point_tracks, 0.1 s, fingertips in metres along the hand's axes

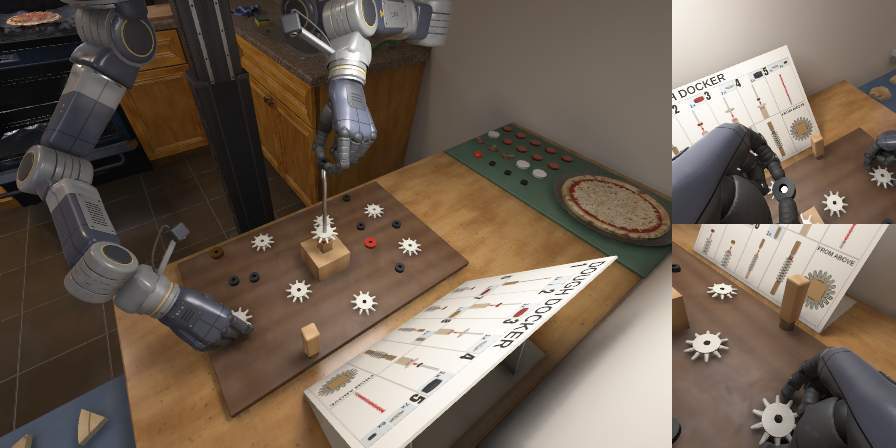R -193 185 583, 21 39 90, 83 42 -38, 31, tips 15 15 125, 15 78 125, 7 43 74, -10 40 66, -21 39 60. L -21 -94 506, -38 75 54, -42 -66 62, 8, tips 17 -30 107, 18 -62 107, 6 -44 68, -10 -41 60, -21 -40 54. Base. Camera 584, 2 -69 -72
0: (196.8, 310.5, 0.475)
1: (226.5, 311.3, 0.593)
2: (244.8, 325.4, 0.573)
3 thumb: (0.015, 0.015, 0.125)
4 index: (0.015, 0.078, 0.125)
5 middle: (0.007, 0.043, 0.074)
6 ring: (-0.010, 0.040, 0.066)
7 little: (-0.021, 0.039, 0.060)
10: (352.0, 97.8, 0.441)
11: (319.2, 162.8, 0.515)
12: (325.9, 171.9, 0.497)
13 thumb: (0.017, -0.030, 0.107)
14 index: (0.018, -0.062, 0.107)
15 middle: (0.006, -0.044, 0.068)
16 ring: (-0.010, -0.041, 0.060)
17 little: (-0.021, -0.040, 0.054)
base: (0.000, 0.000, 0.000)

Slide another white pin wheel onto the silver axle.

0: (196.8, 310.7, 0.476)
1: (226.8, 311.7, 0.592)
2: (244.6, 325.4, 0.574)
3 thumb: (0.015, 0.018, 0.124)
4 index: (0.015, 0.076, 0.125)
5 middle: (0.007, 0.044, 0.073)
10: (352.0, 98.3, 0.442)
11: (319.5, 163.6, 0.515)
12: (325.5, 171.7, 0.499)
13 thumb: (0.017, -0.030, 0.105)
14 index: (0.019, -0.058, 0.105)
15 middle: (0.006, -0.044, 0.067)
16 ring: (-0.010, -0.041, 0.061)
17 little: (-0.021, -0.040, 0.055)
